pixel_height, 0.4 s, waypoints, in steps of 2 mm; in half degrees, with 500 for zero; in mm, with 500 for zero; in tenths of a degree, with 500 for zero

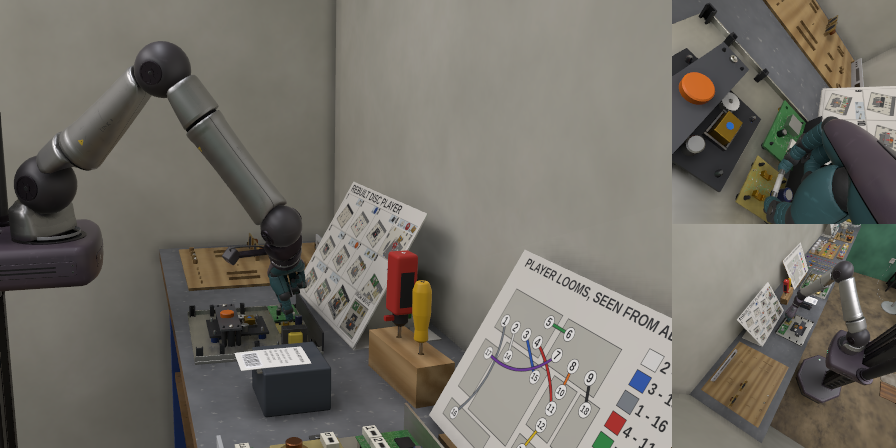R -94 496 1457, 21 98 5, -23 0 97, 15, tips 15 26 124, 15 68 125, 6 45 63, -10 42 56, -22 42 51. Base. Camera 1368, 0 21 98, 100 -1 0

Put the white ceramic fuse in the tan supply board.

R286314432500500500485t501512497i502488497m500500500r500500500l501499500 B500500500
